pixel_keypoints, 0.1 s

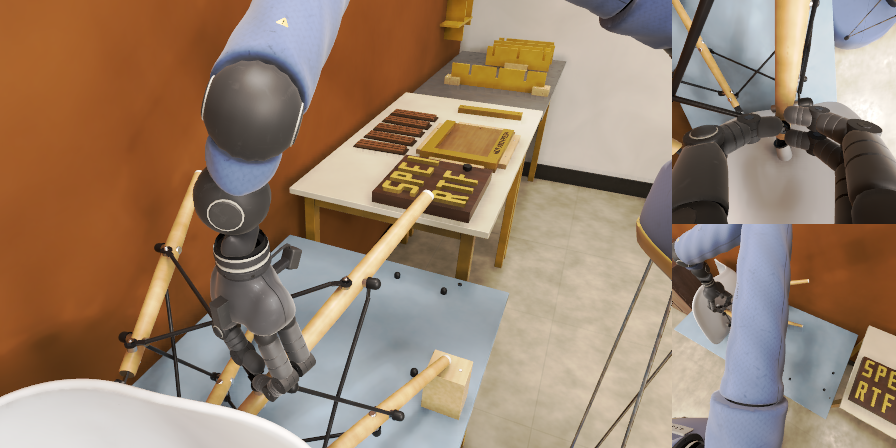R -92 192 675, 4 83 55, 76 33 -56, 1, tips 0 -13 160, 15 9 160, -15 12 161. Base. Camera 889, 0 -86 -51

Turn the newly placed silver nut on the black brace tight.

R415619500425720498431731498t500505496i500498498m500495497 B500500500
